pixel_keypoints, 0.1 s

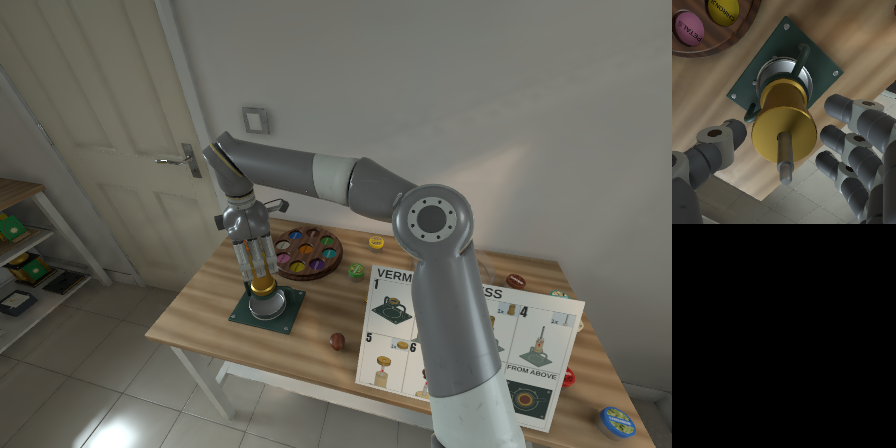R -205 90 712, 0 79 62, 40 57 -72, 68, tips 0 -47 176, 30 44 178, 0 45 178, -30 44 178. Base. Camera 722, 0 -78 -62

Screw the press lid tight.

R411496500418538490423564511t500512500i500488500m500488500r500488500 B500500500
